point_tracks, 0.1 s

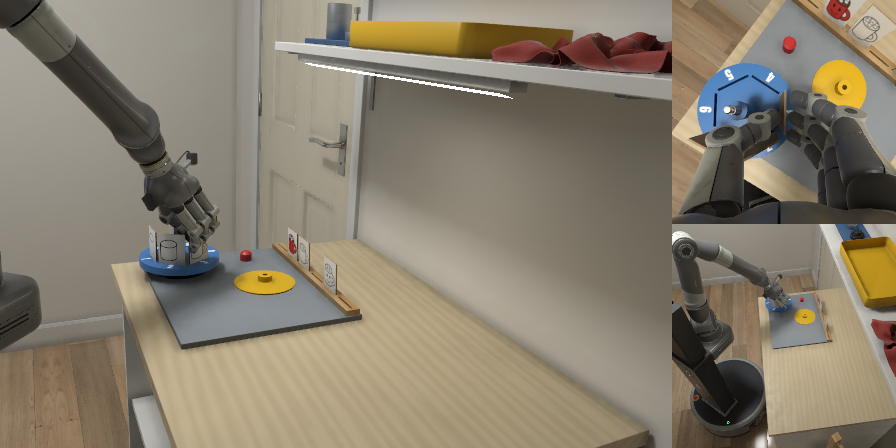R -307 22 1334, 26 75 61, 85 12 -51, 9, tips 0 -17 176, 30 16 178, 0 15 178, -30 15 177. Base. Camera 541, 5 -95 -29
0: (169.8, 190.0, 1.262)
1: (188.5, 232.3, 1.342)
2: (198.4, 234.1, 1.327)
3: (0.000, -0.017, 0.176)
4: (0.030, 0.016, 0.178)
5: (0.000, 0.015, 0.178)
6: (-0.030, 0.015, 0.177)
base: (0.000, 0.000, 0.000)

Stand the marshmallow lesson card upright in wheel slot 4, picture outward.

0: (169.8, 189.9, 1.262)
1: (188.1, 232.2, 1.343)
2: (198.8, 234.1, 1.326)
3: (0.000, -0.018, 0.176)
5: (0.000, 0.016, 0.178)
6: (-0.030, 0.017, 0.178)
